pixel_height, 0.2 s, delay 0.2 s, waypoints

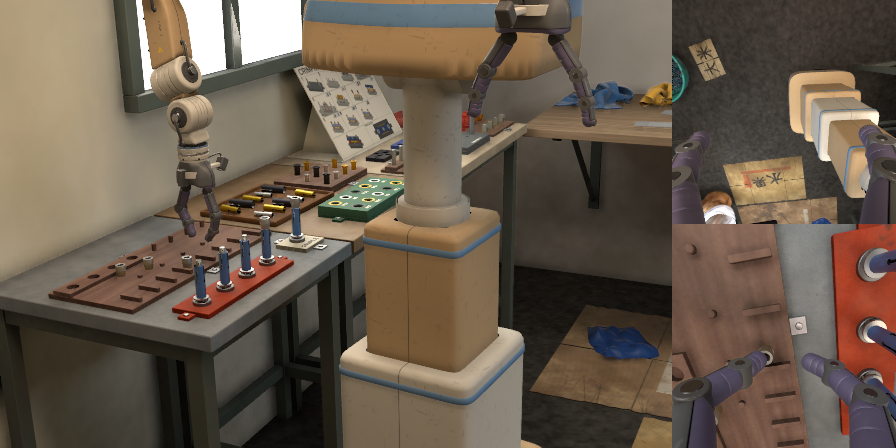R -287 568 1764, 0 100 -1, 78 -1 -63, 30, tips 0 -23 146, 0 23 147. L 231 226 1148, 0 100 0, -84 0 54, 126, tips 0 75 146, 0 -74 147. Base. Camera 641, -1 30 95, 100 3 0

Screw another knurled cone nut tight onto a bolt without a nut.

R191236064500465500501t500500500i500500500 L529110415500500500500 B500500501
